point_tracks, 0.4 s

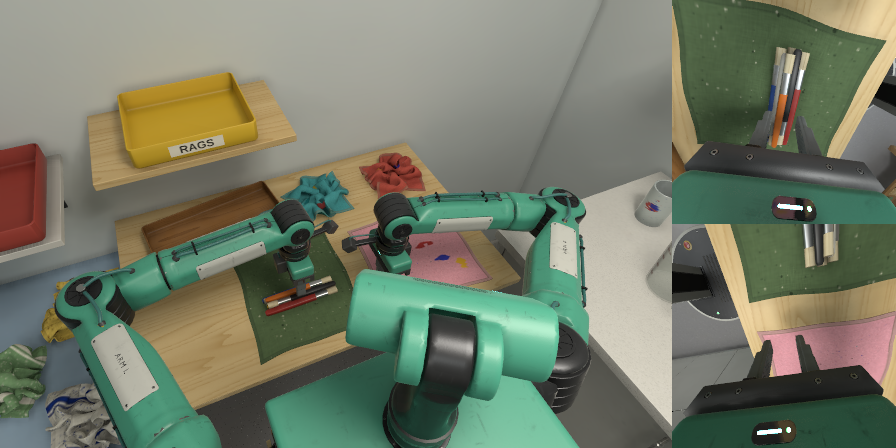R 112 124 1015, -1 67 74, -38 -69 61, 35. L -89 137 1025, -1 67 74, 39 69 -61, 35. Base. Camera 921, 1 -67 -74
0: (389.4, 244.0, 0.926)
1: (389.3, 286.3, 0.998)
2: (378.6, 268.0, 1.032)
10: (293.6, 249.7, 0.936)
11: (300.6, 291.3, 1.008)
12: (292.7, 273.0, 1.042)
base: (0.000, 0.000, 0.000)

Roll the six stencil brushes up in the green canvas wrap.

0: (367.8, 260.1, 0.909)
1: (369.3, 302.0, 0.982)
2: (359.1, 282.9, 1.015)
10: (280.6, 271.2, 0.890)
11: (288.9, 313.2, 0.962)
12: (281.0, 293.4, 0.996)
